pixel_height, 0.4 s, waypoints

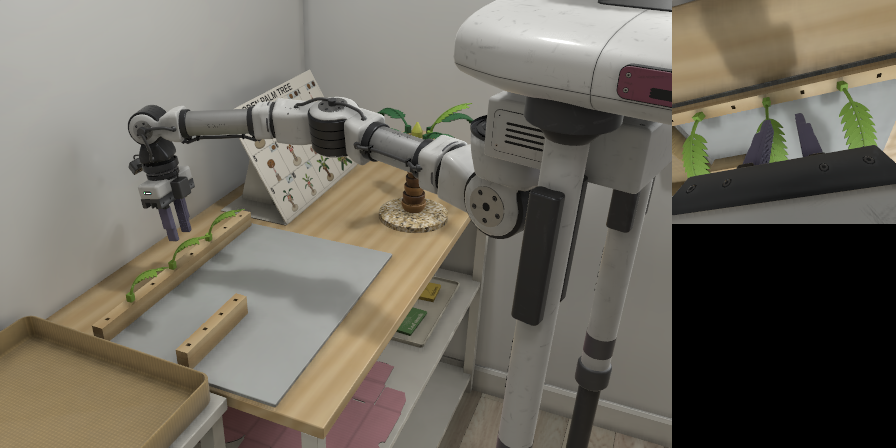R -325 655 1232, 15 99 -6, 41 0 91, 32. Base. Camera 774, 0 46 89, 100 1 0

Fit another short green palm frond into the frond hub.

R167242101499501500500
